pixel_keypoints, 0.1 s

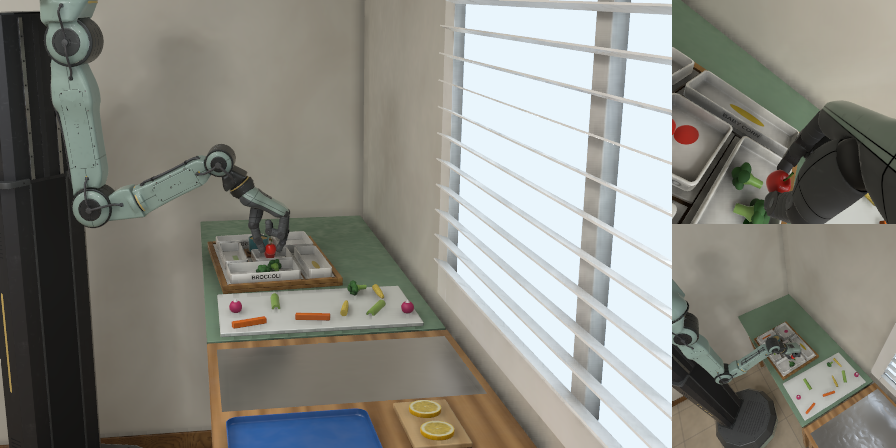R -168 57 2358, 0 97 24, 99 -3 13, 12, tips 20 34 149, 21 77 150, 8 53 80, -13 50 72. Base. Camera 743, 0 -97 -25

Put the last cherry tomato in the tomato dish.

R435460525432526526440526525t501505499i500495499m500500500r500500500 B500500500
